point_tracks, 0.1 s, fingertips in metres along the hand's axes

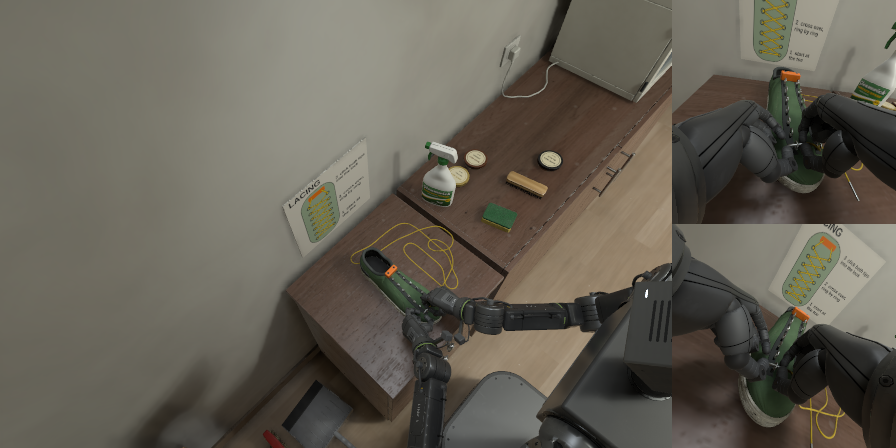R 260 238 1258, -25 40 88, -67 -73 14, 0, tips 15 32 90, 16 44 92, 6 37 57, -8 35 51, -18 34 46. L 246 253 1250, 50 -27 82, 82 44 -36, 5, tips 14 -27 90, 15 -52 91, 6 -37 62, -8 -34 55, -18 -33 50. Base. Camera 1295, -10 -50 -86
0: (446.5, 296.1, 1.152)
1: (429.0, 309.4, 1.257)
2: (424.1, 304.0, 1.259)
3 thumb: (0.015, 0.032, 0.090)
4 index: (0.016, 0.044, 0.092)
5 middle: (0.006, 0.037, 0.057)
6 ring: (-0.008, 0.035, 0.051)
7 little: (-0.018, 0.034, 0.046)
10: (406.5, 332.9, 1.151)
11: (426.1, 314.9, 1.245)
12: (418.2, 310.4, 1.254)
13 thumb: (0.014, -0.027, 0.090)
14 index: (0.015, -0.052, 0.091)
15 middle: (0.006, -0.037, 0.062)
16 ring: (-0.008, -0.034, 0.055)
17 little: (-0.018, -0.033, 0.050)
base: (0.000, 0.000, 0.000)

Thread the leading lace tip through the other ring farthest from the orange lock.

0: (446.5, 296.0, 1.152)
1: (429.0, 309.3, 1.257)
2: (424.1, 304.0, 1.260)
3 thumb: (0.015, 0.035, 0.088)
4 index: (0.016, 0.042, 0.091)
6 ring: (-0.008, 0.034, 0.050)
10: (408.0, 331.0, 1.159)
11: (427.4, 313.2, 1.253)
12: (419.7, 308.7, 1.262)
13 thumb: (0.014, -0.028, 0.090)
17 little: (-0.018, -0.032, 0.050)
